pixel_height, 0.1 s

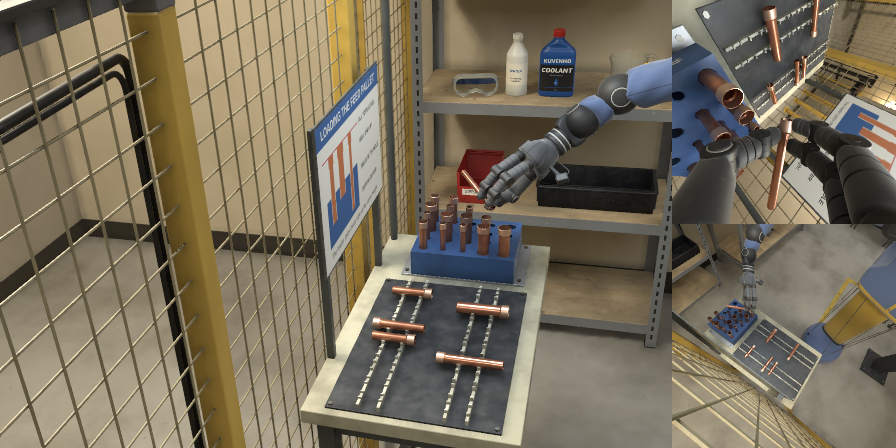R 293 768 1568, -80 54 -26, -33 -76 -56, 8, tips 0 -15 176, 15 18 177, -15 13 178. Base. Camera 976, -3 46 89, 100 7 0

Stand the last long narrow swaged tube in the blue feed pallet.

R497193212455519500492t500516493i500489496m500484493 B500500500
